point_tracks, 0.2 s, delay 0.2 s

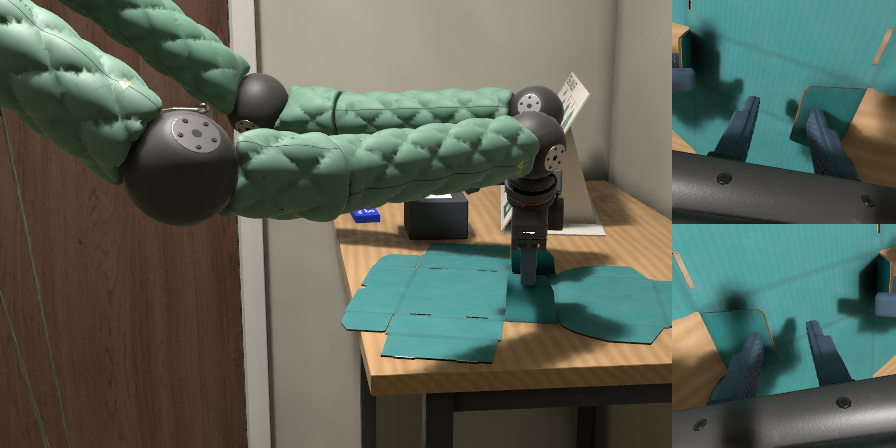R 278 59 1382, 10 78 62, 18 -62 76, 40. L 305 27 1503, -8 98 -17, 20 18 96, 44. Base. Camera 471, -2 -97 -25
0: (529.5, 197.8, 1.308)
1: (527.1, 278.1, 1.359)
2: (528.3, 250.7, 1.405)
10: (532.4, 165.7, 1.523)
11: (529.5, 243.5, 1.533)
12: (529.1, 236.8, 1.472)
base: (0.000, 0.000, 0.000)

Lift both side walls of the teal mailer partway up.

0: (486.5, 163.5, 1.240)
1: (483.6, 262.9, 1.253)
2: (488.2, 227.8, 1.338)
10: (500.1, 121.9, 1.586)
11: (498.8, 195.1, 1.636)
12: (495.9, 193.6, 1.539)
